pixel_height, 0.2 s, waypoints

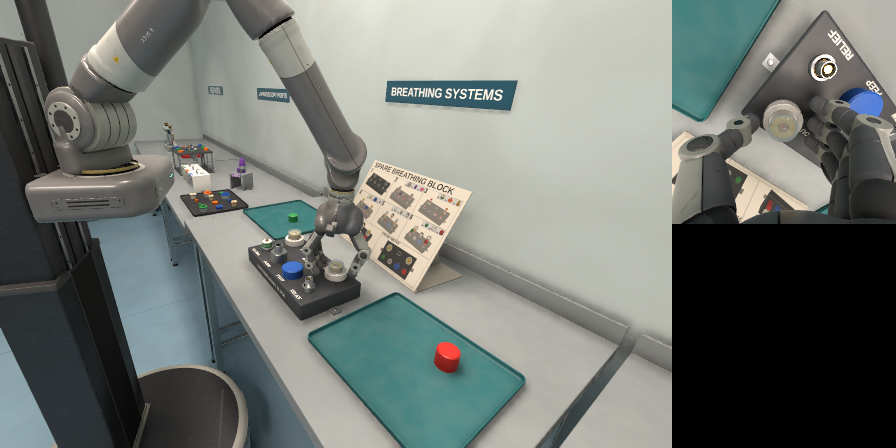R 16 405 686, -3 100 1, -96 -3 28, 65, tips 0 -45 176, 30 42 178, 0 43 179, -30 42 178. Base. Camera 487, 2 39 92, 100 -4 0

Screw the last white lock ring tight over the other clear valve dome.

R335265082500501500494t500504500i500495500m500495500r500496500
